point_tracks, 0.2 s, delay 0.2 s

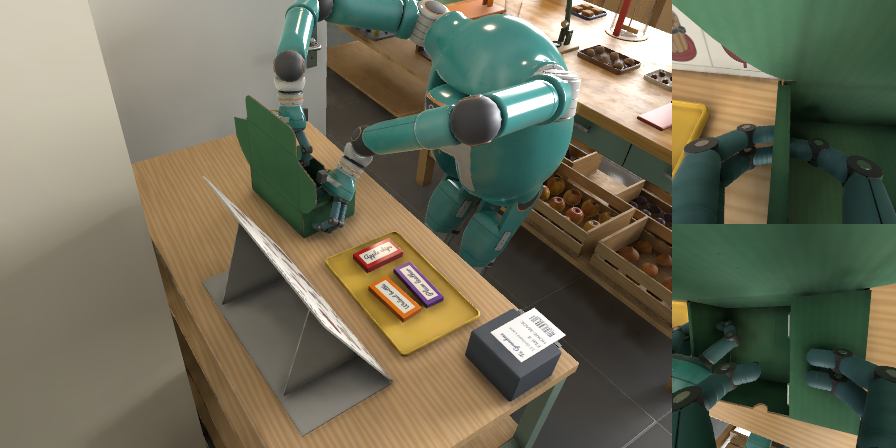R -107 -147 1383, 0 93 38, -63 -29 72, 43, tips 0 -31 129, 12 30 131, -12 28 130. L -54 5 1320, -53 83 17, -61 -52 60, 5, tips 0 10 127, 12 -12 132, -12 -12 132. Base. Camera 888, 2 -76 -65
0: (290.0, 114.6, 1.338)
1: (299.1, 166.0, 1.360)
2: (284.3, 160.6, 1.406)
3: (0.000, -0.031, 0.129)
4: (0.012, 0.030, 0.131)
5: (-0.012, 0.028, 0.130)
10: (339.4, 182.0, 1.300)
11: (309.1, 222.3, 1.328)
12: (315.3, 227.8, 1.313)
13: (0.000, 0.010, 0.127)
14: (0.012, -0.012, 0.132)
15: (-0.012, -0.012, 0.132)
base: (0.000, 0.000, 0.000)

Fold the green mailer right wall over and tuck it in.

0: (285.0, 105.8, 1.338)
1: (295.5, 157.3, 1.357)
2: (280.6, 153.0, 1.403)
5: (-0.012, 0.029, 0.131)
10: (339.8, 183.7, 1.303)
11: (309.7, 224.1, 1.329)
12: (314.6, 228.5, 1.317)
13: (0.000, 0.007, 0.126)
14: (0.012, -0.005, 0.128)
15: (-0.012, -0.005, 0.127)
